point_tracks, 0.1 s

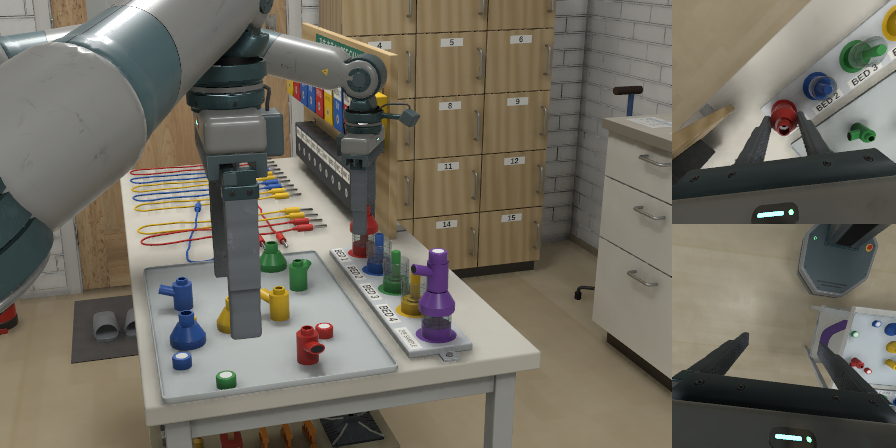R -88 59 750, 1 95 31, -23 -30 93, 128. L 50 -3 1512, 1 95 31, -27 31 -91, 48. Base. Camera 540, -1 -95 -31
0: (227.8, 157.0, 0.713)
1: (245.5, 324.2, 0.681)
2: (225.8, 260.9, 0.818)
10: (362.7, 155.7, 1.474)
11: (358.1, 227.5, 1.481)
12: (367.5, 215.8, 1.543)
base: (0.000, 0.000, 0.000)

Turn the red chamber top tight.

0: (228.1, 157.1, 0.712)
1: (245.5, 324.4, 0.681)
2: (225.8, 261.0, 0.818)
10: (362.3, 155.8, 1.474)
11: (355.7, 226.4, 1.486)
12: (368.9, 217.0, 1.537)
